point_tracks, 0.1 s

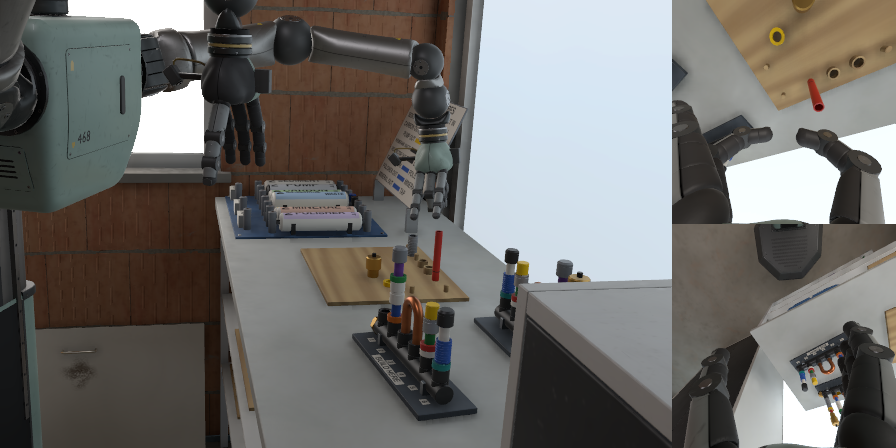R -149 -85 1075, -4 96 27, 20 -25 95, 126, tips 0 -75 145, 23 74 147, 0 74 147, -23 74 147. L 212 -24 1612, 8 99 14, 36 -16 92, 24, tips 0 22 129, 23 -101 131, 0 -20 130, -23 -102 129. Base. Camera 573, 4 -96 -27
0: (228.6, 74.7, 1.043)
1: (209.3, 172.1, 1.006)
2: (244.3, 153.5, 1.144)
3: (0.000, -0.075, 0.145)
4: (0.023, 0.074, 0.147)
5: (0.000, 0.074, 0.147)
6: (-0.023, 0.074, 0.147)
10: (433.2, 153.9, 1.596)
11: (439.1, 209.9, 1.632)
12: (434.0, 213.0, 1.592)
13: (0.000, 0.022, 0.129)
14: (0.023, -0.101, 0.131)
15: (0.000, -0.020, 0.130)
16: (-0.023, -0.102, 0.129)
base: (0.000, 0.000, 0.000)

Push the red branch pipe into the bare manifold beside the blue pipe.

0: (228.7, 74.9, 1.043)
1: (209.3, 172.4, 1.006)
2: (244.4, 153.7, 1.144)
10: (435.3, 159.4, 1.624)
11: (440.1, 213.7, 1.666)
12: (437.5, 217.4, 1.624)
14: (0.023, -0.103, 0.128)
16: (-0.023, -0.102, 0.130)
